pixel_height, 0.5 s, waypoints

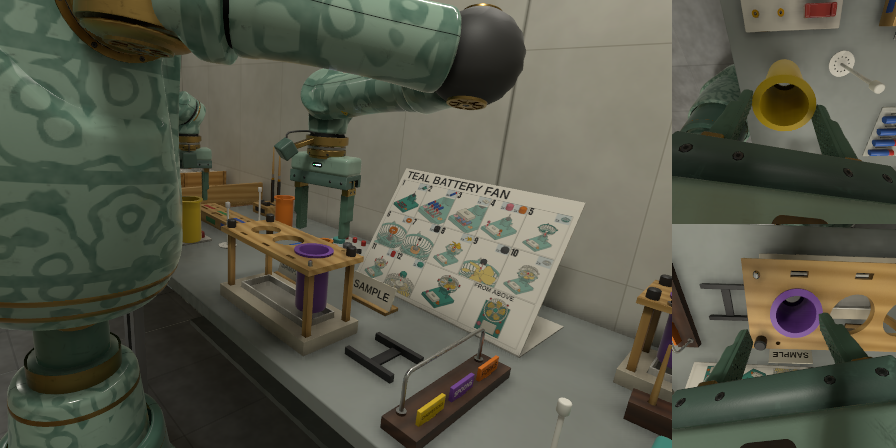R -10 193 687, 1 100 0, -84 0 54, 77. L -360 238 1043, 1 100 0, 89 -1 46, 69. Base. Camera 395, 2 26 96, 100 -7 0

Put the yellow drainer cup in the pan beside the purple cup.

R361223230500500500500 L200160255502468499494 B500500500
